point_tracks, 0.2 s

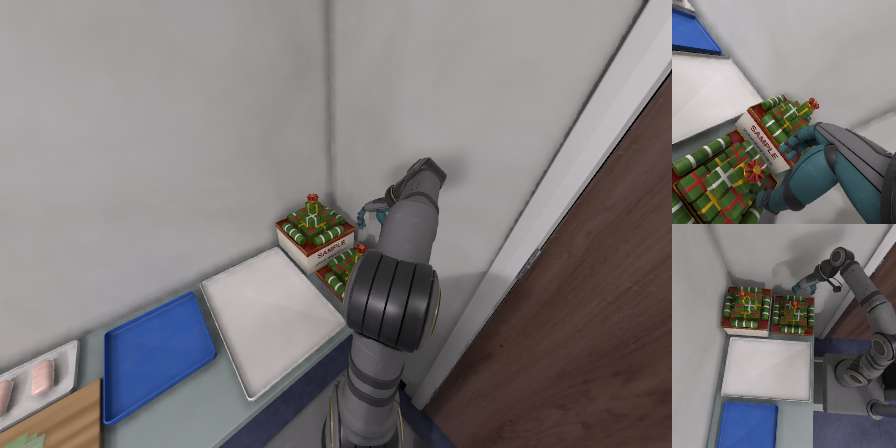R 100 16 628, 0 80 60, -74 -40 54, 53, tips 13 7 105, 18 72 105, 3 73 106. Base. Camera 620, 0 -80 -59
0: (375.2, 190.8, 0.557)
1: (381.8, 234.4, 0.609)
2: (360.4, 223.6, 0.648)
3: (0.013, 0.007, 0.105)
4: (0.018, 0.072, 0.105)
5: (0.003, 0.073, 0.106)
base: (0.000, 0.000, 0.000)

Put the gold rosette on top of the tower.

done
